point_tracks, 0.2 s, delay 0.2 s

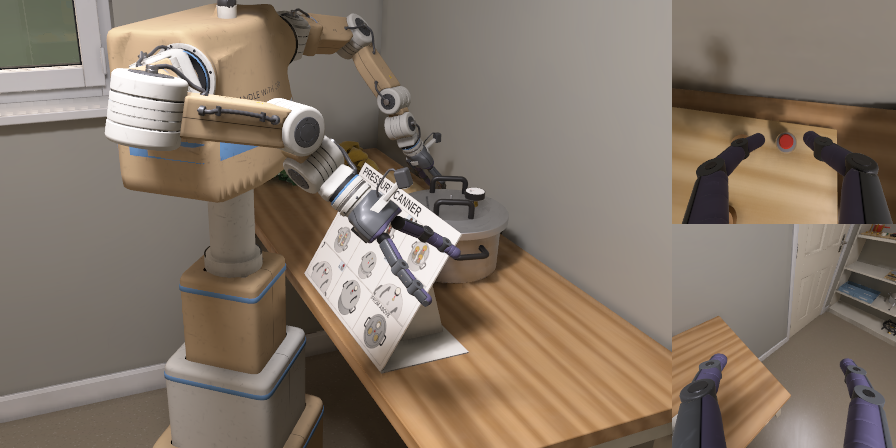R 144 68 1014, 75 66 -6, -40 38 -83, 126, tips 0 -75 146, 0 74 147. L 285 -110 2050, 48 64 60, 51 35 -79, 44, tips 0 30 146, 0 -30 146. Base. Camera 801, 1 -91 -40
0: (373.3, 215.1, 1.021)
1: (450.8, 250.0, 1.075)
2: (421.6, 295.3, 0.953)
3: (0.000, -0.075, 0.146)
4: (0.000, 0.074, 0.147)
10: (417.5, 155.3, 1.978)
11: (442.0, 187.9, 2.025)
12: (428.2, 181.0, 2.075)
13: (0.000, 0.030, 0.146)
14: (0.000, -0.030, 0.146)
base: (0.000, 0.000, 0.000)

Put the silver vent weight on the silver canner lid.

0: (373.4, 215.1, 1.021)
1: (450.9, 249.9, 1.075)
2: (421.7, 295.3, 0.953)
3: (0.000, -0.074, 0.146)
10: (417.4, 159.4, 1.981)
11: (441.7, 191.8, 2.029)
12: (428.1, 184.9, 2.078)
